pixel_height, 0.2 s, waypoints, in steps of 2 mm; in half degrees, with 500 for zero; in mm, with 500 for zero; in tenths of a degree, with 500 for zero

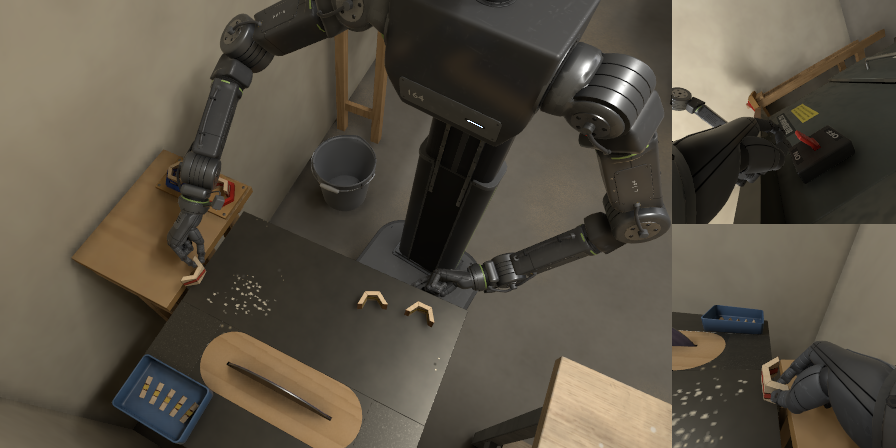R -326 920 425, 25 86 -44, -82 -5 -57, 0, tips 12 31 105, 13 47 106, 6 38 53, -8 35 47, -18 35 43. L 194 1058 377, -66 26 -70, 72 0 -69, 0, tips 28 -65 79, 24 -92 102, 4 -33 53, -8 -31 49, -19 -31 46. Base. Camera 1878, -2 87 49, 100 2 0

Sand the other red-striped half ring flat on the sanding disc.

R212261479500468500500t502512496i502488496m500500500r500499501l500500500 L426301410t500499500i500500500m500500500r500499500l501501500 B500500500
